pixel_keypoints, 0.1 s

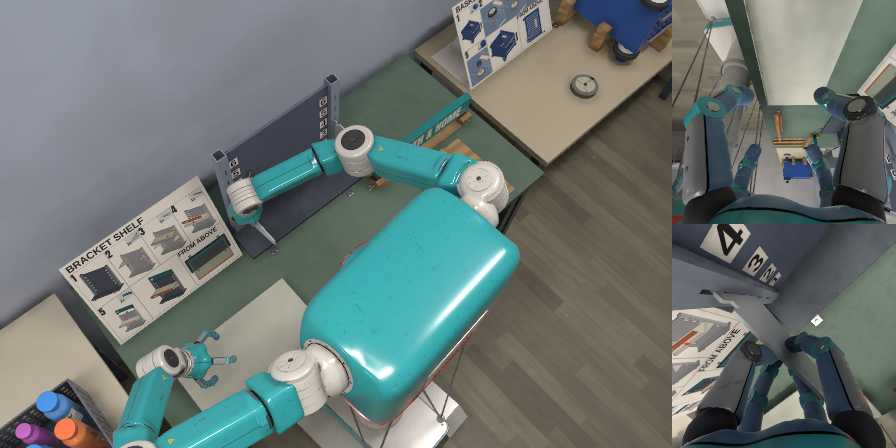R -241 -21 1781, -11 21 97, 62 78 -10, 0, tips 0 -3 121, 11 0 122, 0 4 122, -6 0 123. L -285 314 1555, 37 11 92, -93 3 37, 80, tips 0 47 124, 47 0 123, 0 -47 123, -47 0 123. Base. Camera 1788, 1 -45 -89

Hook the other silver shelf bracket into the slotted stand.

R409472502t500527474i461500460m500462456r539500454 L349704500360696501398699499t500500500i500500500m500500500r500500500 B500500500
